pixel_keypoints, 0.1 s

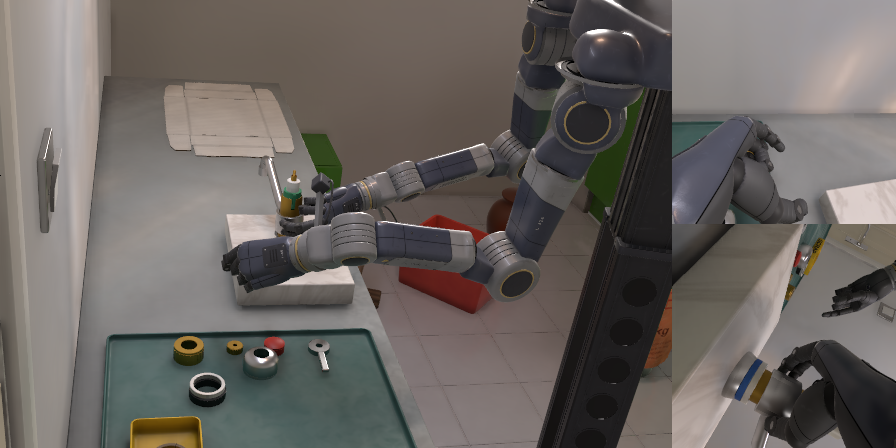R -86 -9 1666, -95 3 30, -25 48 -84, 47, tips 14 16 124, 24 78 125, 6 77 126, -10 43 56, -22 42 50. L -142 69 1420, -28 27 92, 95 -4 31, 42, tips 15 -8 124, 15 -86 126, 6 -44 74, -9 -40 66, -21 -39 60. Base. Camera 884, 11 -88 -46

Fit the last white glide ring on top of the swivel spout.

R513494503458489499451507506t502526493i498486498m500487496r500500500l501500500 L431585481422603482385616472t500500500i500500500m500500500l500500500 B500500500
